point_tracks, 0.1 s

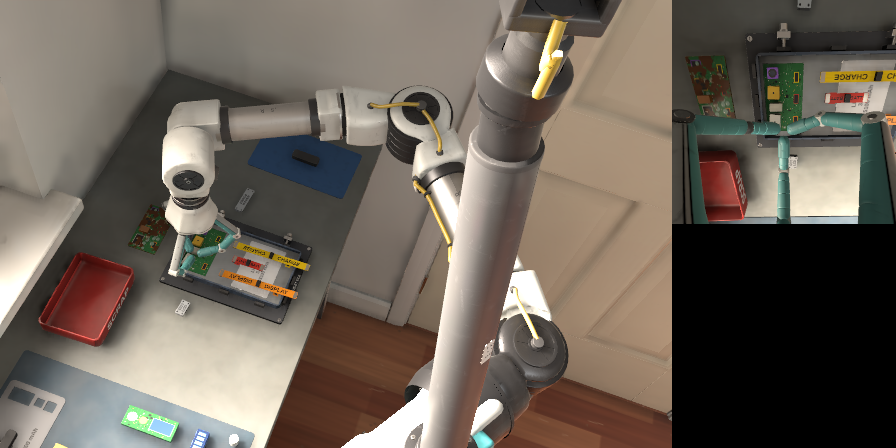R -257 68 1410, -12 56 82, 65 67 -36, 10, tips 0 -12 168, 10 6 167, -10 5 167. Camera 2037, 11 -55 -83
0: (191.4, 223.7, 1.311)
1: (188.8, 254.7, 1.415)
2: (198.6, 266.2, 1.404)
3: (0.000, -0.012, 0.168)
4: (0.010, 0.006, 0.167)
5: (-0.010, 0.005, 0.167)

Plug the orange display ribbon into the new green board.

0: (217.3, 229.4, 1.308)
1: (211.2, 263.2, 1.408)
2: (224.2, 273.0, 1.399)
5: (-0.010, 0.006, 0.167)
